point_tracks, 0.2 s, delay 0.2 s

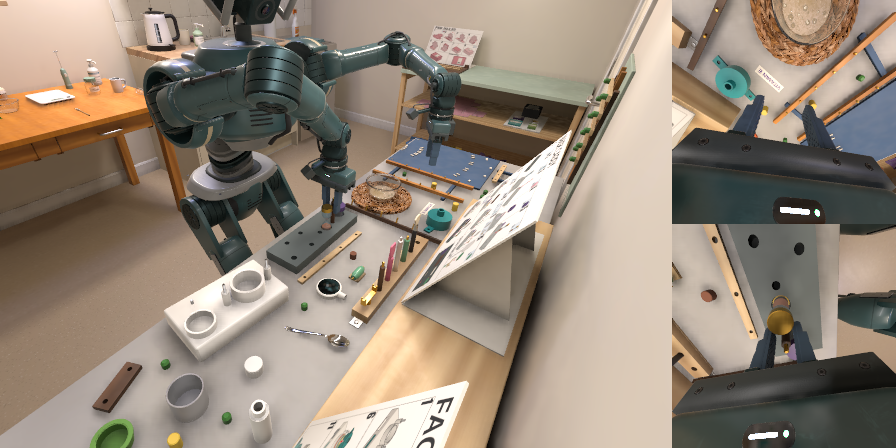R -12 -48 951, -5 80 60, -82 -37 43, 24. L 289 -203 1052, -4 81 58, 8 -58 81, 54. Base. Camera 605, 4 -81 -59
0: (332.5, 166.2, 0.880)
1: (337.2, 208.4, 0.942)
2: (324.0, 202.7, 0.961)
10: (438.5, 116.7, 0.982)
11: (428.5, 151.0, 1.082)
12: (432.1, 161.2, 1.022)
base: (0.000, 0.000, 0.000)

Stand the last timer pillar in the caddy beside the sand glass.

0: (333.6, 150.9, 0.852)
1: (340.7, 196.3, 0.911)
2: (322.5, 189.0, 0.936)
10: (438.5, 116.7, 0.982)
11: (428.4, 151.0, 1.082)
12: (432.0, 161.2, 1.022)
